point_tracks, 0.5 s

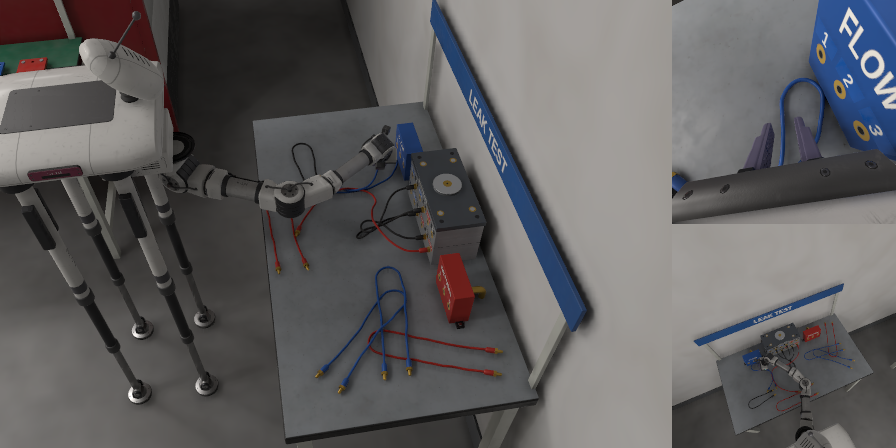R 156 -220 2238, 4 15 99, 100 0 -4, 29. Base. Camera 1621, -2 -64 -76
0: (379.5, 153.0, 2.120)
1: (371.5, 161.5, 2.239)
2: (385.2, 161.5, 2.237)
base: (0.000, 0.000, 0.000)

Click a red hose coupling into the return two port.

0: (376.4, 156.9, 2.152)
1: (370.1, 164.8, 2.273)
2: (383.6, 165.4, 2.268)
